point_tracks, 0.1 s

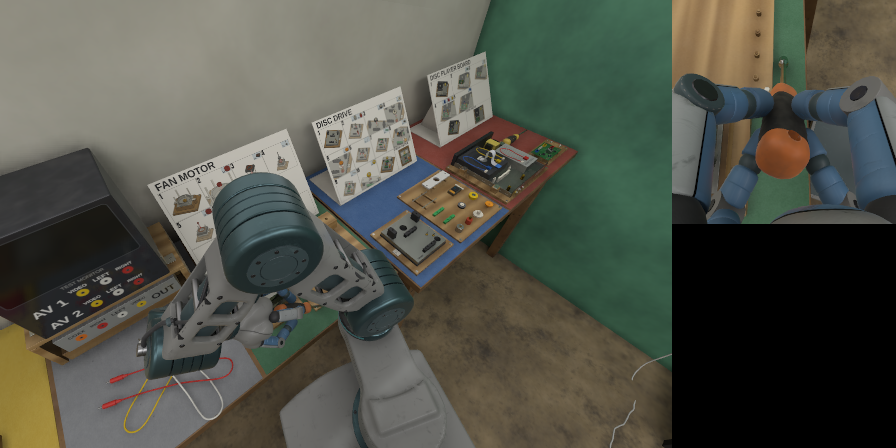R -102 195 664, 56 12 82, 7 98 -19, 28, tips 0 -24 156, 22 0 156, 0 23 156, -22 0 157. Base. Camera 1562, 0 -66 -75
0: (246.4, 317.8, 0.565)
1: (289.0, 298.9, 0.668)
2: (290.0, 321.3, 0.659)
3: (0.000, -0.024, 0.156)
4: (0.022, 0.000, 0.156)
5: (0.000, 0.023, 0.156)
6: (-0.022, 0.000, 0.157)
base: (0.000, 0.000, 0.000)

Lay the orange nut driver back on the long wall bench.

0: (242.2, 325.5, 0.569)
1: (286.6, 306.4, 0.669)
2: (287.6, 321.8, 0.664)
3: (0.000, -0.014, 0.152)
4: (0.015, -0.001, 0.153)
5: (-0.003, 0.009, 0.150)
6: (-0.010, -0.001, 0.151)
